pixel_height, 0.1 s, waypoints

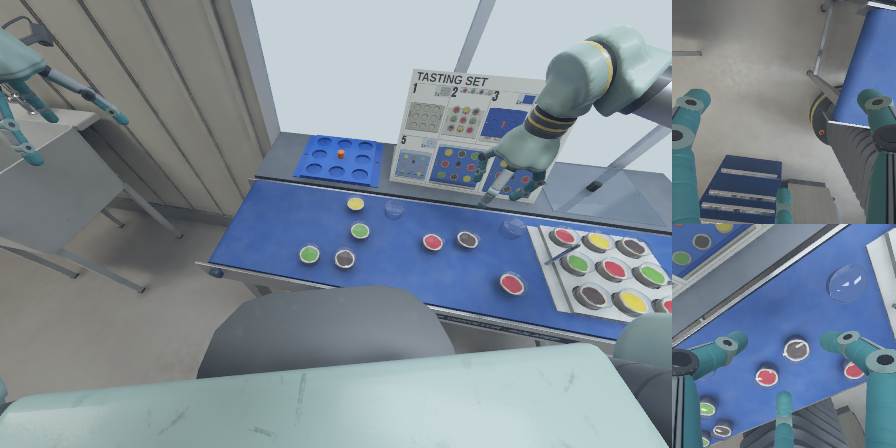R 346 367 351, -1 100 0, 29 0 -96, 78, tips 0 -47 147, 41 23 147, -41 24 147. L -495 230 384, -1 100 0, 89 1 46, 142, tips 0 82 147, 71 -41 147, -71 -41 147. Base. Camera 508, -1 81 58, 100 1 0

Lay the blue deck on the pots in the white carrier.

R488189143500500499499i499500500m500499500 L067130272500501498500 B515535530
